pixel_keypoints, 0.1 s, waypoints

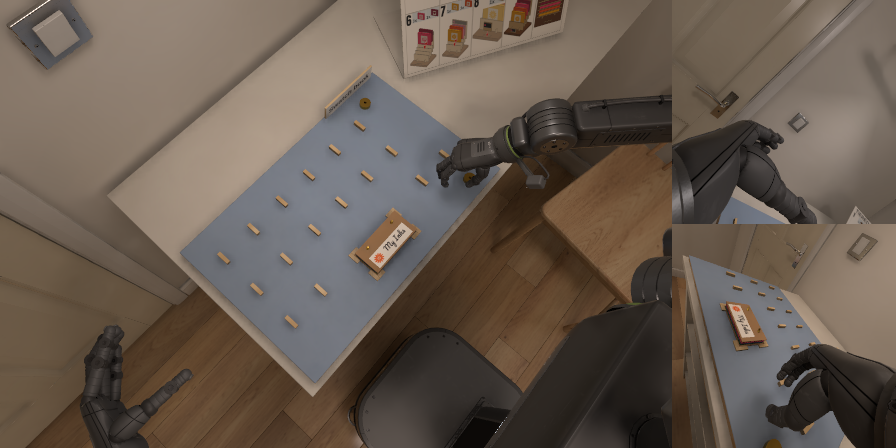R 237 -82 873, -4 43 90, -99 -14 2, 32, tips 13 18 104, 20 63 105, 5 63 105, -8 34 55, -18 33 50. L -211 147 501, 46 -83 30, 89 44 -13, 81, tips 13 10 103, 18 -89 104, 3 -89 105, -11 -90 102, -24 -88 86. Camera 868, 3 -33 -94

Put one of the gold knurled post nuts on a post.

R659377543651421545623423541t500497500i500501500m500501500r500500500l500500500 L242852500347728500273663500
